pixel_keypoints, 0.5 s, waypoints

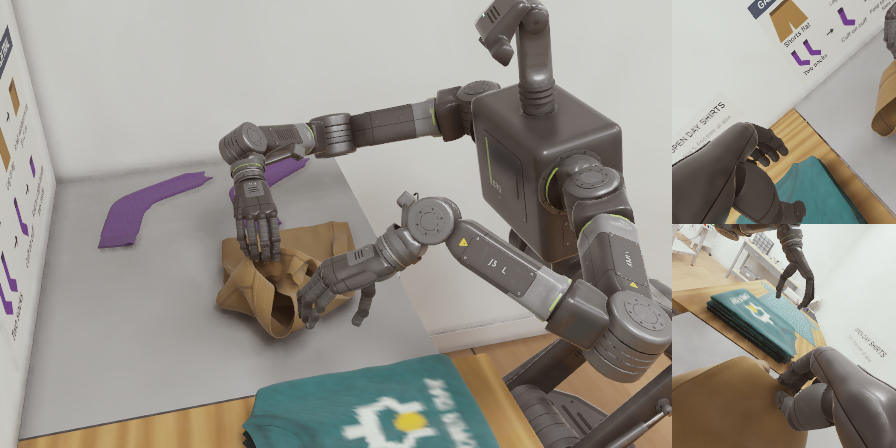R -121 54 1536, 12 97 20, 19 18 -96, 0, tips 17 50 120, 23 61 127, 4 58 125, -12 52 122, -27 53 109. L -4 139 1266, -21 85 48, 97 14 18, 59, tips 15 -10 124, 21 -84 126, 4 -84 125, -13 -84 122, -28 -86 109. Base. Camera 1746, -5 -86 -50

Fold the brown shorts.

R420422528429515516431517516t505530480i496470486m501488494r500500500l500500500 L514536500523640500469630500t500500500i500500500m500500500r500499500l500500500
